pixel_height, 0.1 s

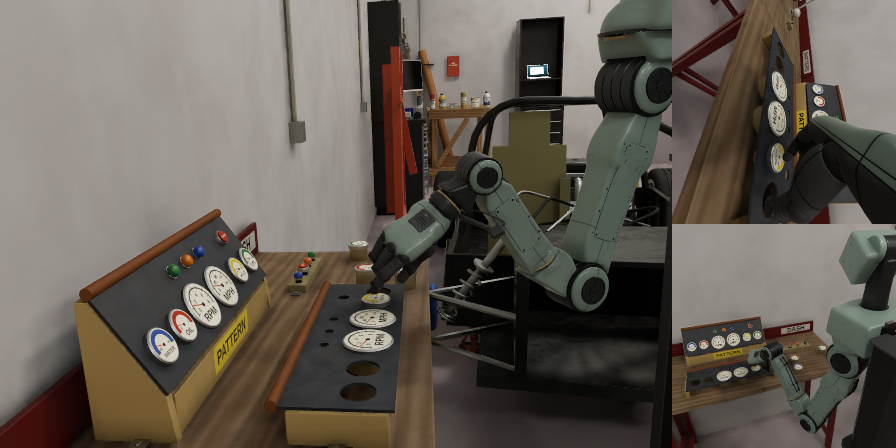R 86 361 1054, -40 82 41, -71 0 -70, 38, tips 19 16 149, 19 95 150, 8 52 90, -13 49 79. Base. Camera 450, -1 23 97, 100 5 0

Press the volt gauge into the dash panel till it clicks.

R390283082500500500499t500500500i500500500m500500499r500500499 B500500500
